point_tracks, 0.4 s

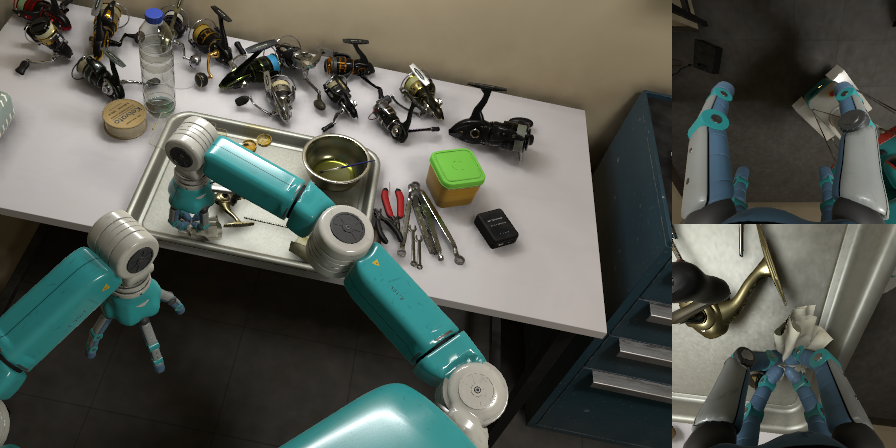R -270 -3 1369, -16 60 78, -72 48 -51, 6, tips 0 -10 121, 9 0 121, 0 10 120, -9 0 120. L -305 161 1119, -13 63 76, 80 -39 46, 126, tips 0 73 123, 73 0 123, 0 -73 123, -73 0 123. Camera 1097, 13 -63 -77
0: (190.7, 179.7, 1.275)
1: (195.8, 217.8, 1.376)
2: (184.3, 224.5, 1.363)
3: (0.000, -0.010, 0.121)
4: (0.009, 0.000, 0.121)
5: (0.000, 0.010, 0.120)
6: (-0.009, 0.000, 0.120)
10: (128.4, 284.0, 1.027)
11: (178.2, 307.6, 1.152)
12: (89.5, 351.1, 1.086)
13: (0.000, 0.073, 0.123)
14: (0.073, 0.000, 0.123)
15: (0.000, -0.073, 0.123)
16: (-0.073, 0.000, 0.123)

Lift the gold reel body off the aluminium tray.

0: (190.8, 179.7, 1.276)
1: (203.2, 213.6, 1.385)
2: (177.0, 228.8, 1.355)
3: (0.000, -0.031, 0.124)
4: (0.030, 0.000, 0.124)
5: (0.000, 0.031, 0.124)
6: (-0.031, 0.000, 0.123)
10: (128.4, 284.0, 1.027)
11: (178.3, 307.6, 1.152)
12: (89.5, 351.1, 1.086)
